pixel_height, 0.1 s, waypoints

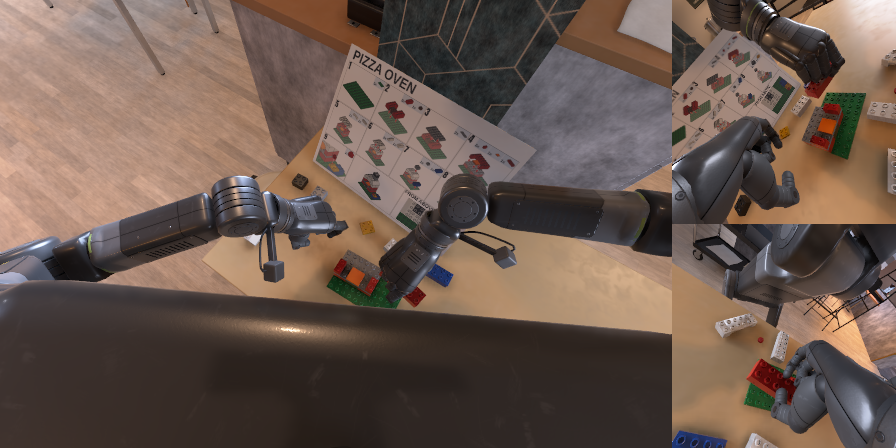R 131 599 128, -1 100 1, -69 0 -73, 8, tips 18 30 107, 18 62 108, 7 44 67, -10 42 60, -21 40 54. L -36 579 214, 0 100 0, -94 0 -34, 22, tips 16 -21 107, 17 -72 108, 6 -44 74, -10 -40 66, -21 -39 59. Base. Head 5 66. Camera 692, 0 92 40, 100 0 0

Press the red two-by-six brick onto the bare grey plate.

R372260095501480500497t500501499i501497499m500500501r501499501l500500502 L300229107500466501500t500500500i500500500m500500500r500500500l500500499 B500500500 E503498
